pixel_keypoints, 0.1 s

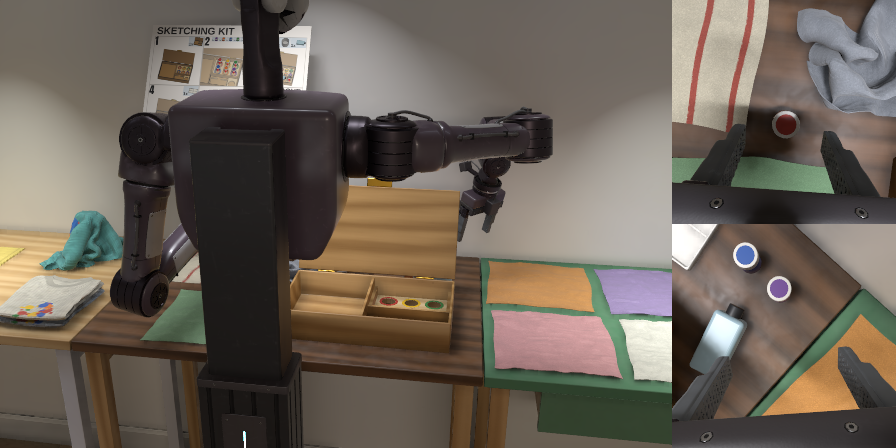R 349 19 1831, -14 83 54, 81 -21 55, 90. L -234 76 1801, 6 77 63, 99 5 -16, 64. Base. Camera 814, -1 -93 -36

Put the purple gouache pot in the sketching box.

R636456515610520520643510511 L399488500 B500500500
